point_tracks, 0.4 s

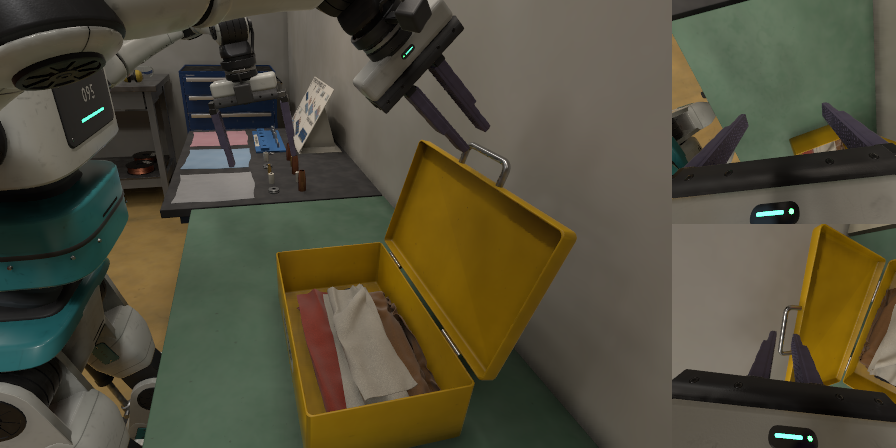R 183 -126 534, 70 54 47, -67 71 20, 26. L -165 -153 866, 15 86 49, 98 -18 1, 128. Base. Camera 511, 3 -89 -46
0: (415.1, 68.4, 0.478)
1: (480.4, 118.6, 0.530)
2: (455.5, 144.1, 0.539)
10: (247.2, 99.6, 0.807)
11: (293.8, 148.5, 0.866)
12: (228.4, 160.0, 0.865)
base: (0.000, 0.000, 0.000)

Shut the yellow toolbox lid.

0: (428.1, 84.0, 0.491)
1: (488.6, 133.5, 0.543)
2: (469.1, 153.4, 0.551)
10: (247.3, 99.7, 0.807)
11: (293.9, 148.5, 0.867)
12: (228.4, 160.0, 0.865)
